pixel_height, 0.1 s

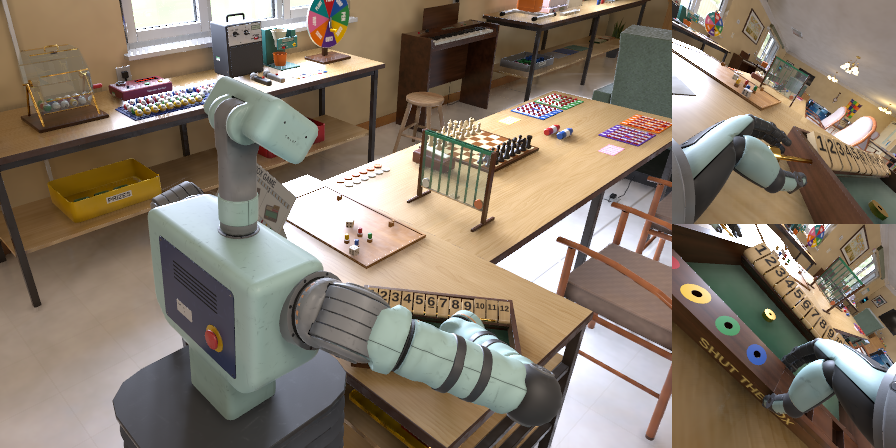R 268 942 989, 0 100 0, 16 0 99, 34, tips 13 16 104, 20 63 105, 6 63 105. L 33 928 1195, 96 22 -16, -17 0 -99, 38, tips 13 -14 105, 20 -65 106, 5 -64 106. Base. Camera 973, 1 50 87, 100 -1 0

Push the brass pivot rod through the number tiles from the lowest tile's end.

R445362031500500500485t501528491i499486497m499487496 L337301044500499499499t500500500i500499500m500500500 B500500500
